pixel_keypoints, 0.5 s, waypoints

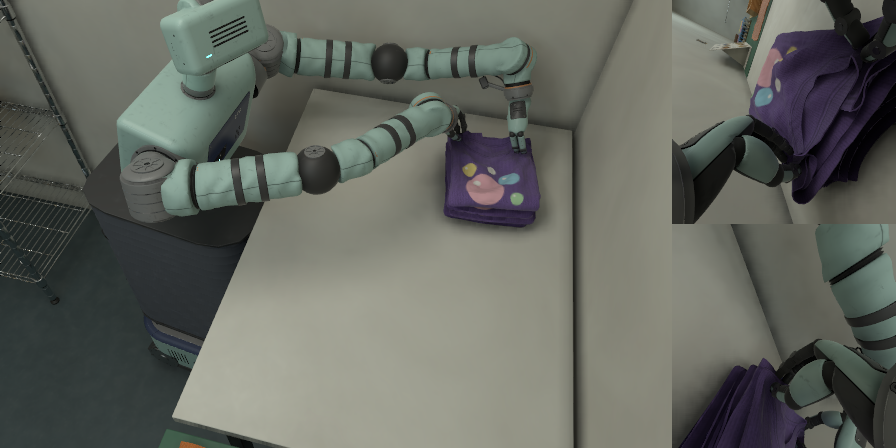R 294 -210 1362, 48 55 68, 26 -83 49, 6, tips 14 33 102, 18 50 103, 4 53 104. L 432 -186 1346, 35 58 74, 15 -81 56, 12, tips 13 -26 104, 18 -52 105, 3 -51 105. Base. Camera 1018, 0 -62 -79

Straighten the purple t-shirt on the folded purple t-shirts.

R603313501620370503622361500t500503500i500497500m500497500 L675325501681376499681385504t500492500i500511500m500509500 B500500500
